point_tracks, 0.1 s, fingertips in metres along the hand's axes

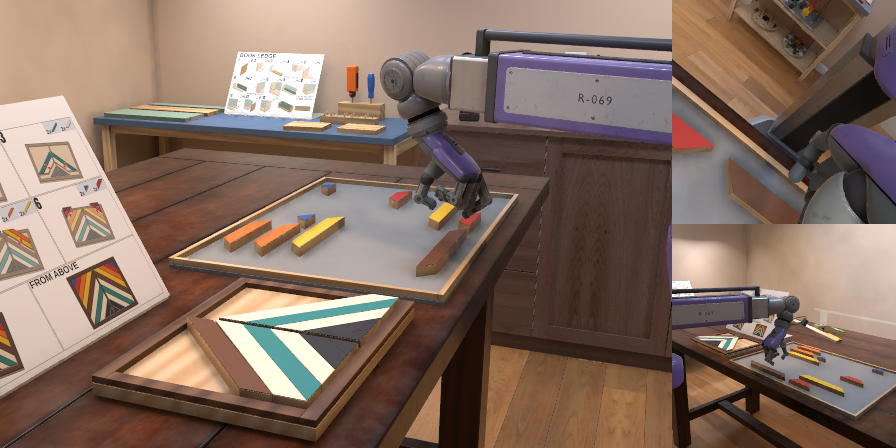R 178 -14 1301, -20 92 33, 91 30 -29, 22, tips 16 19 106, 17 77 106, 6 36 86, -9 31 78, -18 32 70. Base. Camera 392, 1 -96 -27
0: (464.9, 142.3, 1.262)
1: (433.8, 210.4, 1.307)
2: (458.7, 218.0, 1.295)
3 thumb: (0.016, 0.019, 0.106)
4 index: (0.017, 0.077, 0.106)
5 middle: (0.006, 0.036, 0.086)
6 ring: (-0.009, 0.031, 0.078)
7 little: (-0.018, 0.032, 0.070)
base: (0.000, 0.000, 0.000)

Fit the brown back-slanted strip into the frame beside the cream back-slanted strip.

0: (465.4, 141.8, 1.260)
1: (434.3, 210.0, 1.305)
2: (459.2, 217.7, 1.293)
3 thumb: (0.017, 0.019, 0.106)
4 index: (0.017, 0.076, 0.105)
6 ring: (-0.009, 0.031, 0.077)
7 little: (-0.018, 0.032, 0.071)
base: (-0.003, 0.039, 0.001)
